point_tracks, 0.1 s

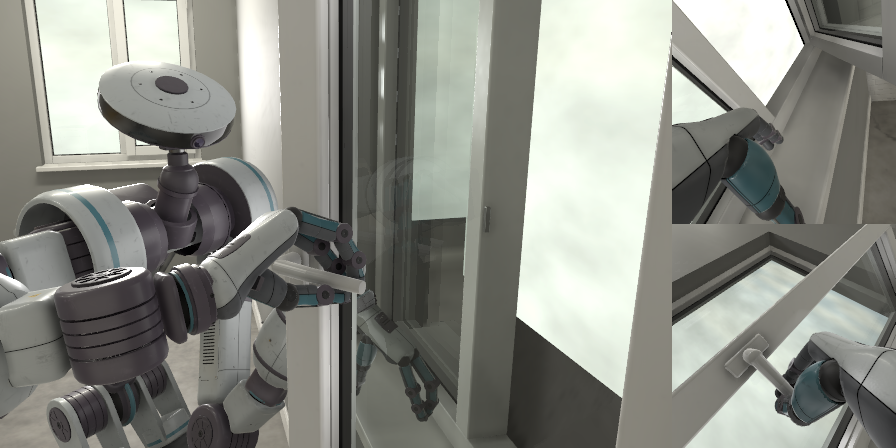R 3 67 680, 76 40 52, 34 -92 21, 0, tips 21 49 152, 29 65 153, 6 71 153. L 96 321 1115, 0 97 26, -85 -14 51, 119, tips 21 14 152, 30 -130 154, 6 -130 154. Camera 1602, 0 -97 -26
0: (248.8, 242.4, 0.618)
1: (334.8, 291.6, 0.678)
2: (340.9, 274.8, 0.683)
3: (0.021, 0.049, 0.152)
4: (0.029, 0.065, 0.153)
5: (0.006, 0.071, 0.153)
10: (388.5, 337.8, 1.084)
11: (354.2, 387.3, 1.151)
12: (422.0, 408.7, 1.080)
13: (0.021, 0.014, 0.152)
14: (0.030, -0.130, 0.154)
15: (0.006, -0.130, 0.154)

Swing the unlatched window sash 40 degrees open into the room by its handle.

0: (245.9, 239.9, 0.614)
1: (332.3, 289.8, 0.675)
2: (338.4, 273.0, 0.679)
4: (0.028, 0.066, 0.153)
10: (388.1, 337.5, 1.084)
11: (353.9, 387.1, 1.150)
12: (421.7, 408.4, 1.080)
